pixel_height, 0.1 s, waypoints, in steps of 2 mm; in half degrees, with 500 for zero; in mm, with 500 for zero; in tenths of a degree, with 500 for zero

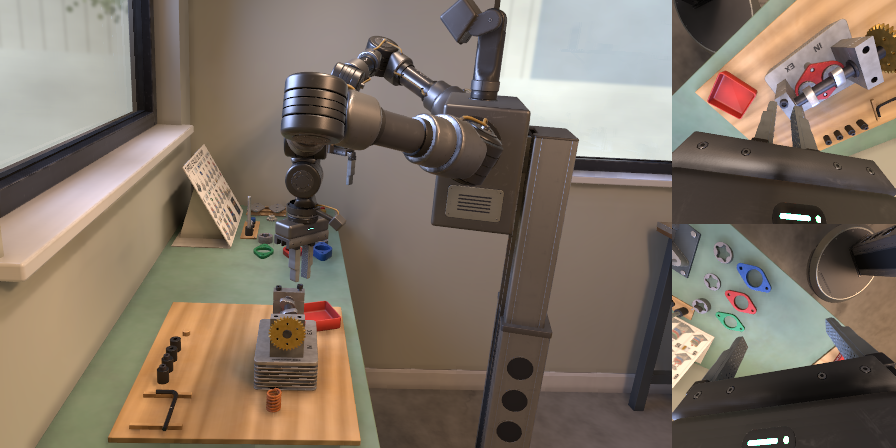R 13 387 1688, 0 100 0, 81 0 -59, 110. L -47 476 1145, 0 100 0, -70 0 -71, 21. Base. Camera 1533, 2 30 95, 100 -6 0

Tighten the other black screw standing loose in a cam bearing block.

R332176573500500500500 L299275526500497500500 B500500500
